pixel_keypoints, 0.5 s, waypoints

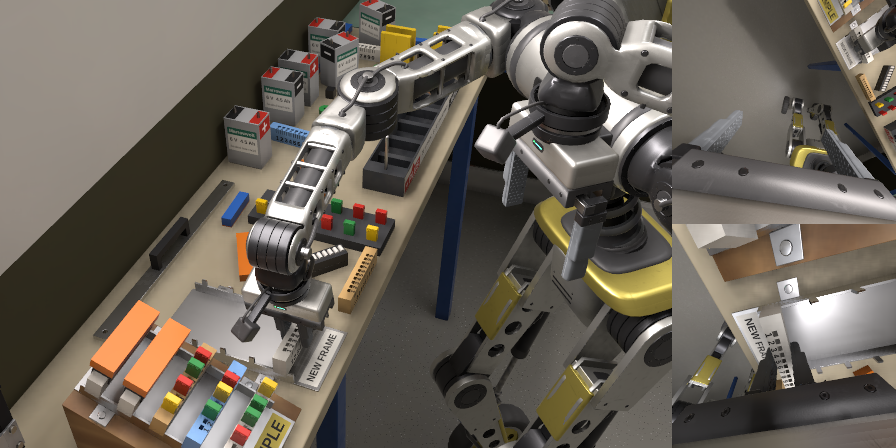R -55 157 1121, 8 63 78, -93 -23 28, 19. L 208 5 796, 0 77 64, -32 -61 73, 110. Base. Camera 1735, 0 -77 -64

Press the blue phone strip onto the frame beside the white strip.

R449586496478666494443651498 L725355500 B500500500
